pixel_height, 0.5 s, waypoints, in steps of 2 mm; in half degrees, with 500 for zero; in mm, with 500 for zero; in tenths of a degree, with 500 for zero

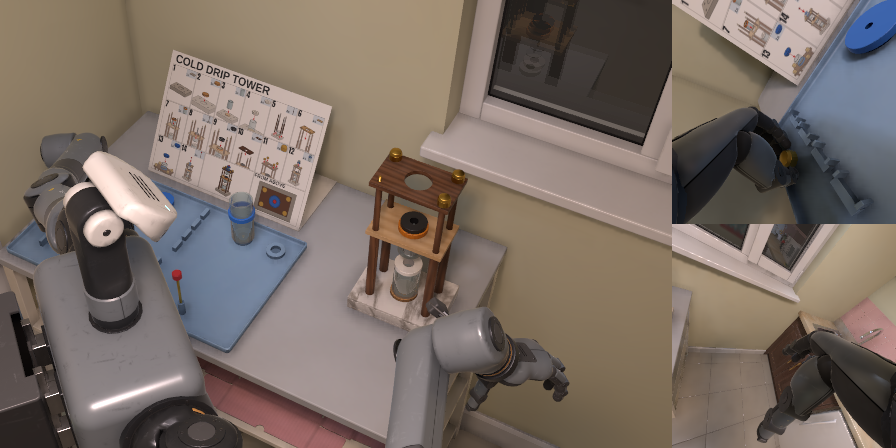R 285 1098 733, 0 100 0, 92 0 40, 96, tips 17 -13 122, 29 106 123, 6 107 125, -18 107 121. L -538 1512 1584, -29 94 17, -51 0 -86, 29, tips 17 -24 124, 26 -69 124, 6 -70 125, -13 -40 67. Base. Camera 2315, 2 72 69, 100 -3 0

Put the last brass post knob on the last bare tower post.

R509388608 L089177402500502500485t500495499i499508501m500510500r500500500 B500500499
